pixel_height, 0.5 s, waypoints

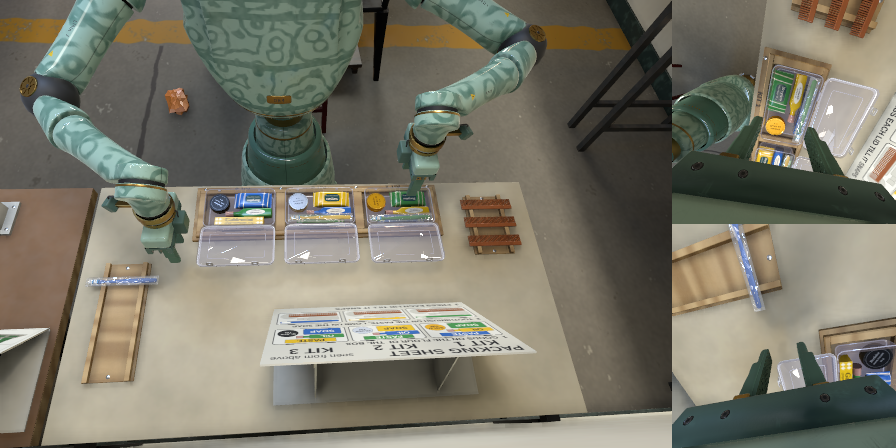R -285 799 334, 0 99 -13, -6 13 99, 36. L 210 751 496, -1 100 0, 6 0 -100, 60. Base. Camera 883, 5 89 45, 100 -6 0

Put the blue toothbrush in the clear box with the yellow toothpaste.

R109270073514501501500 L409177133 B500500500
